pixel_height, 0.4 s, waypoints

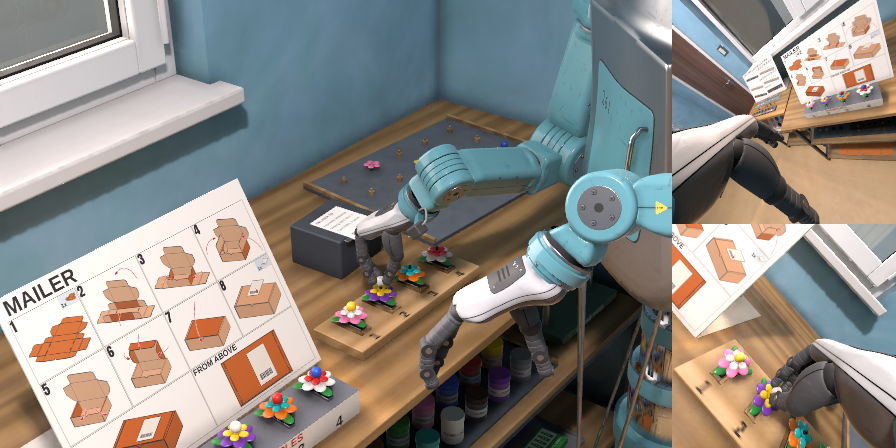R 35 896 1432, 1 100 0, -84 1 54, 6, tips 15 36 124, 24 56 126, 6 57 126. L 131 677 894, 0 100 -1, 100 0 1, 96, tips 15 12 123, 21 -106 124, 4 -106 125. Base. Camera 971, -2 49 87, 100 4 0

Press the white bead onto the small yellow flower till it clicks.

R380278069500500500494t501508497i499496499m500495498 L487368294501500500500 B500500500
